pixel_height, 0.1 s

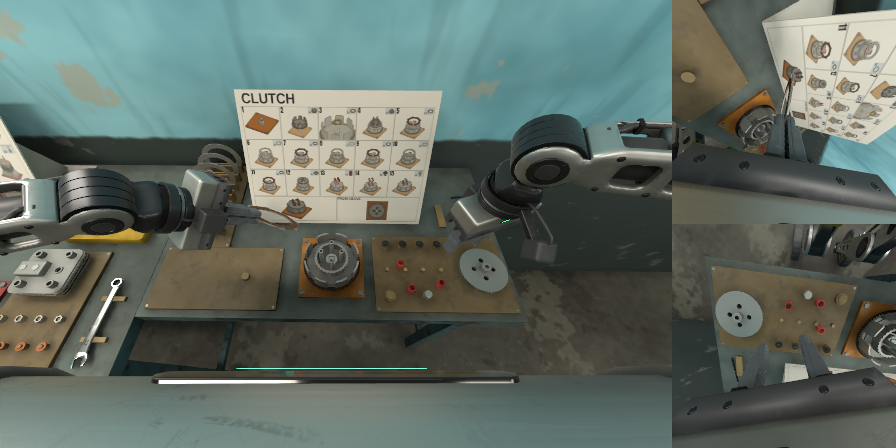R 230 392 212, 0 100 0, -94 0 -33, 42. L -155 374 258, 54 73 42, 40 -66 64, 2. Base. Head 0 57. Camera 526, 0 84 54, 100 0 0

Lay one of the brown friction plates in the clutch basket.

R462241133 L265220148511511492498 B500500500 E500499
